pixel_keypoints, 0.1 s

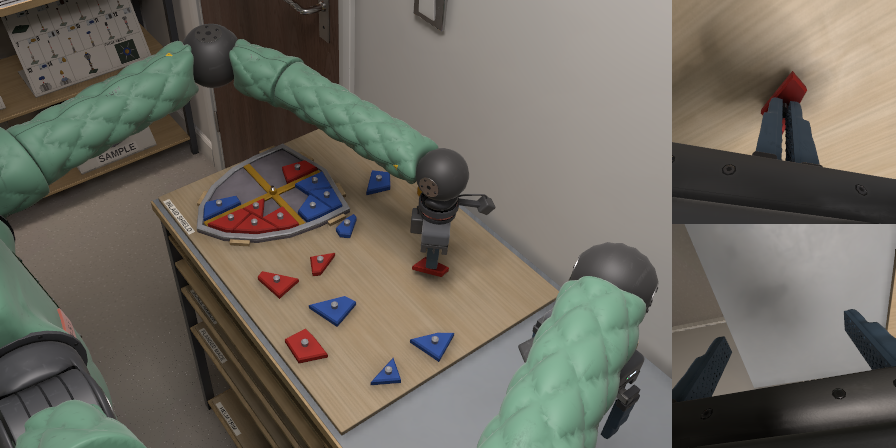R 296 212 940, 1 71 70, -59 -56 58, 110. L 179 66 1401, 1 71 70, -15 69 -70, 6. Base. Camera 1084, -1 -71 -70

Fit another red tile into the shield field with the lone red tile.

R755663499 L594463493588540495589528492 B500500500
